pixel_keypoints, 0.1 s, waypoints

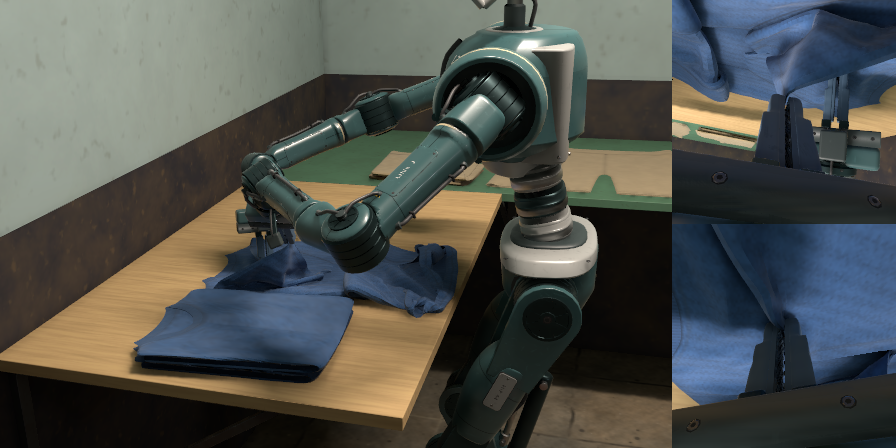R -150 86 1807, 7 99 12, 98 -9 18, 4. L -94 25 1665, 17 50 85, -98 -4 22, 2. Base. Camera 1489, -3 -94 -33

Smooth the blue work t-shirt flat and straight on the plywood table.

R427472496428555496436553495 L438471501445517501458518500 B500500500
